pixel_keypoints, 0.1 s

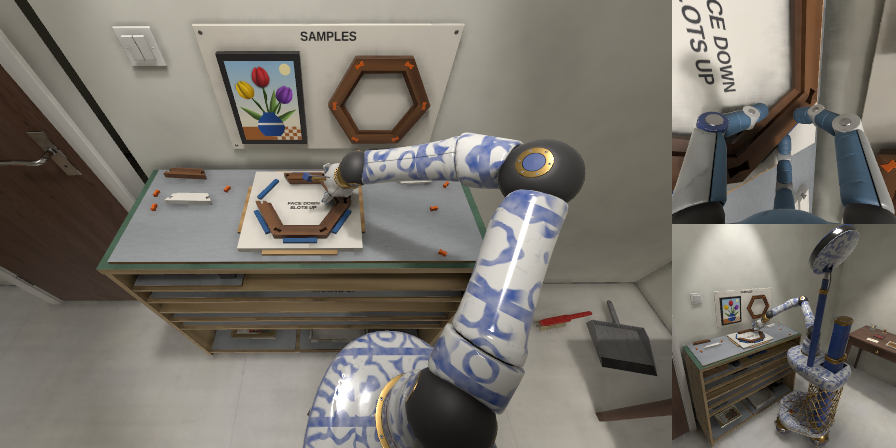R -10 -113 861, -22 2 98, 51 -85 13, 36, tips 0 -29 146, 18 11 144, -24 15 146. Base. Head 0 52. Camera 662, 0 -62 -78

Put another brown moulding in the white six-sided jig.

R505432501493451502500433500t500503499i500500500m502497499 B500500500 E499500
